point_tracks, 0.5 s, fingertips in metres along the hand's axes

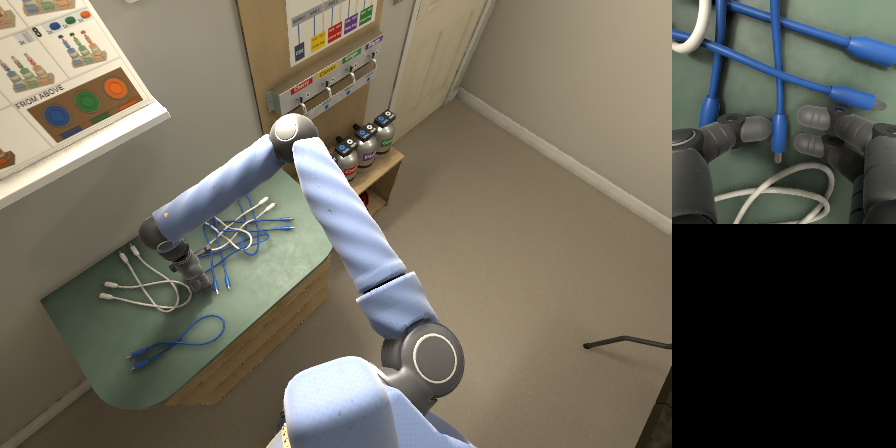R -480 185 1177, -5 47 88, 53 76 -38, 22, tips 0 -23 159, 15 22 160, -15 22 160. Base. Camera 1950, 5 -48 -88
0: (187.3, 262.8, 1.072)
1: (196.6, 270.5, 1.185)
2: (201.2, 280.3, 1.169)
3 thumb: (0.000, -0.023, 0.159)
4 index: (0.015, 0.022, 0.160)
5 middle: (-0.015, 0.022, 0.160)
base: (0.000, 0.000, 0.000)

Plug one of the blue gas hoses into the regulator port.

0: (188.0, 262.8, 1.075)
1: (197.3, 270.5, 1.189)
2: (201.8, 280.2, 1.173)
4 index: (0.015, 0.021, 0.161)
5 middle: (-0.015, 0.021, 0.161)
